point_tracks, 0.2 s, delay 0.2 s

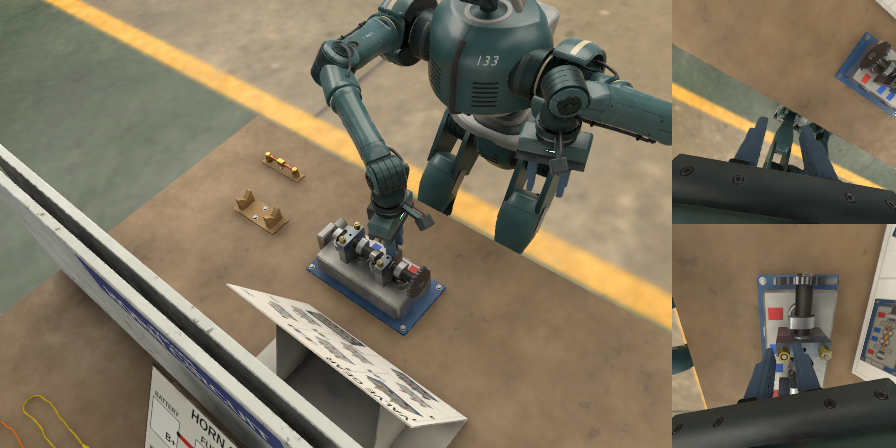R 121 44 1261, 14 63 76, -48 72 -51, 22. L 372 -68 1081, 12 64 76, -90 -24 35, 40. Base. Camera 1141, -14 -64 -76
0: (389.0, 206.1, 1.170)
1: (397.8, 236.7, 1.271)
2: (389.1, 251.6, 1.250)
10: (555.0, 134.3, 0.989)
11: (527.4, 181.2, 1.091)
12: (562.2, 188.7, 1.070)
base: (0.000, 0.000, 0.000)

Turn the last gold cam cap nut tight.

0: (388.9, 206.0, 1.169)
1: (389.4, 236.9, 1.274)
2: (397.8, 251.3, 1.247)
10: (554.9, 134.3, 0.989)
11: (527.3, 181.2, 1.091)
12: (562.1, 188.7, 1.070)
